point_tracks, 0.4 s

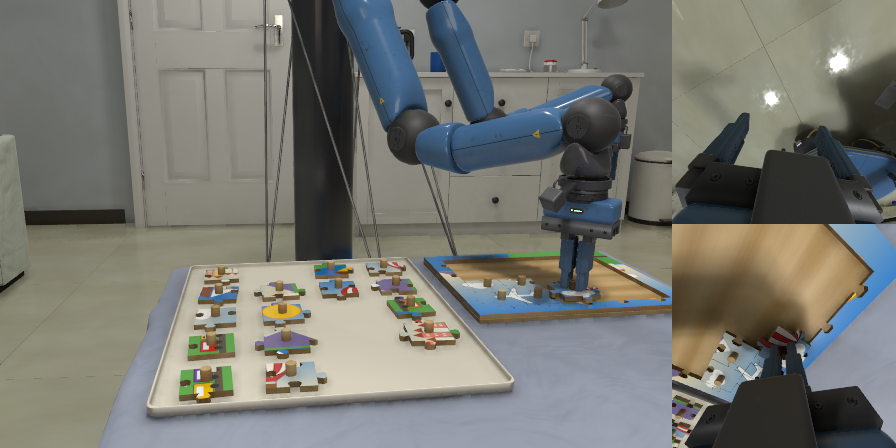R 347 81 872, 0 97 24, 80 15 -58, 11. L 700 -119 1548, 0 97 24, -53 20 -82, 94. Base. Camera 322, 0 -97 -24
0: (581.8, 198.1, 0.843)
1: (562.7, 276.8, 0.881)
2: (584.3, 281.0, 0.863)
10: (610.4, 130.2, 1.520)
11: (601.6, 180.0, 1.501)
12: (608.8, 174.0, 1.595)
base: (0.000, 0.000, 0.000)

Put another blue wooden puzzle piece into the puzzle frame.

0: (581.8, 200.5, 0.844)
1: (566.4, 279.7, 0.879)
2: (580.5, 282.5, 0.867)
